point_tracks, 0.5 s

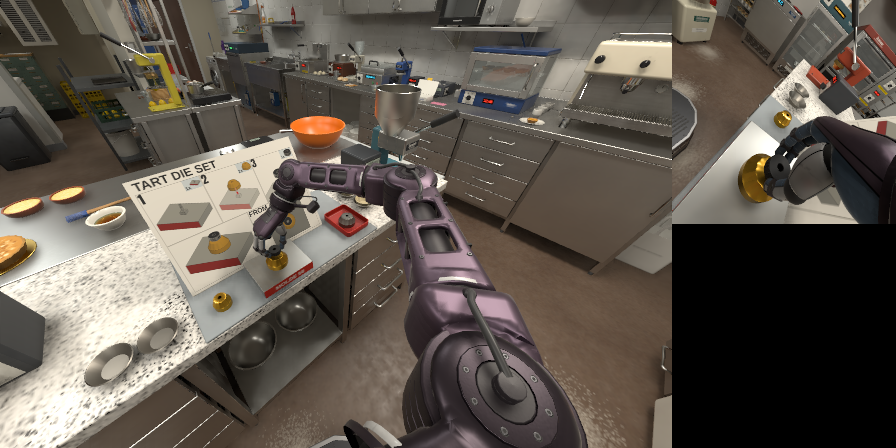R -160 65 596, 0 76 65, -77 41 -48, 26, tips 14 19 105, 20 58 105, 5 57 106, -8 33 55, -18 33 50. Base. Head -43 41. Camera 532, 0 -76 -65
0: (263.7, 211.5, 0.518)
1: (281.0, 244.2, 0.607)
2: (265.0, 252.4, 0.585)
3: (0.014, 0.019, 0.105)
4: (0.020, 0.058, 0.105)
5: (0.005, 0.057, 0.106)
6: (-0.008, 0.033, 0.055)
7: (-0.018, 0.033, 0.050)
base: (0.000, 0.000, 0.000)
head: (-0.745, 0.711)

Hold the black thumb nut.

0: (264.0, 212.1, 0.517)
1: (279.1, 248.5, 0.595)
2: (268.8, 248.4, 0.596)
3: (0.015, 0.045, 0.096)
4: (0.018, 0.047, 0.102)
5: (0.005, 0.045, 0.100)
6: (-0.008, 0.034, 0.051)
7: (-0.017, 0.034, 0.046)
